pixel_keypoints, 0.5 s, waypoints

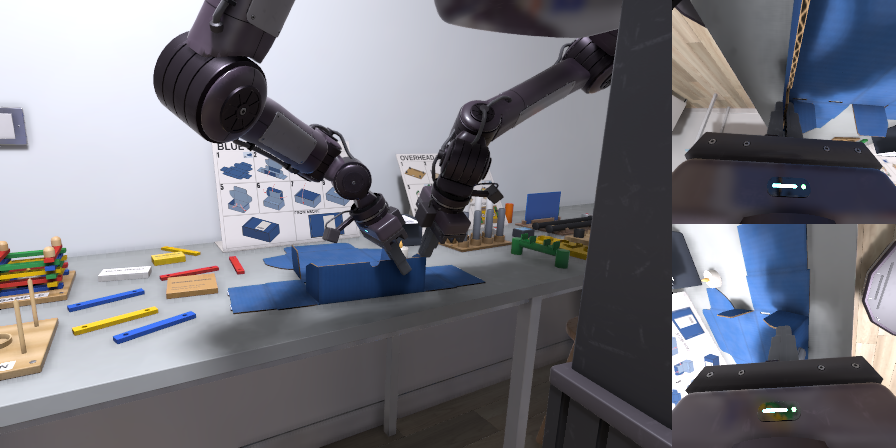R 179 53 810, -17 75 64, 26 66 -70, 0. L 130 83 794, 51 79 34, -32 -20 93, 3. Base. Camera 302, 1 -98 -21

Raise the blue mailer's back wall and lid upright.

R599440543583517518588524515 L536494501563565497567568504 B500500500
